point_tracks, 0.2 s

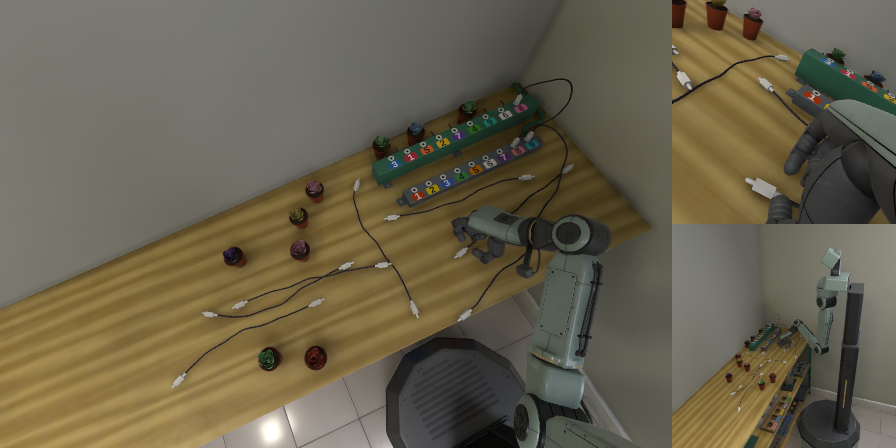R 332 57 825, -9 50 86, -59 -72 36, 13, tips 22 33 129, 23 79 130, 8 52 89, -13 49 80. Base. Camera 840, -11 -37 -92
0: (490.4, 221.7, 0.722)
1: (471.8, 250.8, 0.819)
2: (462.0, 240.8, 0.832)
3: (0.022, 0.033, 0.129)
4: (0.023, 0.079, 0.130)
5: (0.008, 0.052, 0.089)
6: (-0.013, 0.049, 0.080)
base: (0.000, 0.000, 0.000)

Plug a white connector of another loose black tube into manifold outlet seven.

0: (484.7, 226.0, 0.734)
1: (466.5, 253.6, 0.832)
2: (457.8, 244.7, 0.843)
3: (0.022, 0.036, 0.129)
4: (0.024, 0.076, 0.130)
5: (0.008, 0.053, 0.089)
